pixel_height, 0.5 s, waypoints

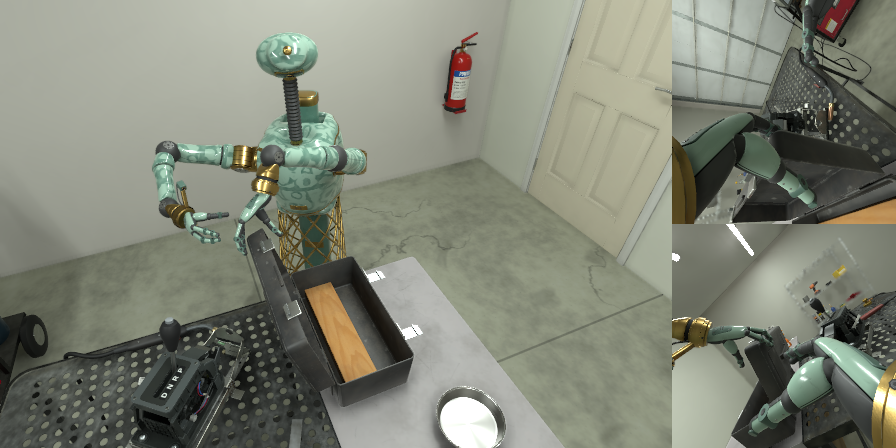R -329 681 858, 100 3 -3, -3 -6 -100, 81, tips 13 -10 103, 18 89 104, 3 90 105. L -201 649 751, 29 90 -33, 82 -6 56, 81, tips 13 7 104, 17 -87 105, 4 -89 105. Camera 905, -2 63 78, 100 4 0

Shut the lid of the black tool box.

R220224224500500500500 L291240271513494531500t500502500i500499500m500501501
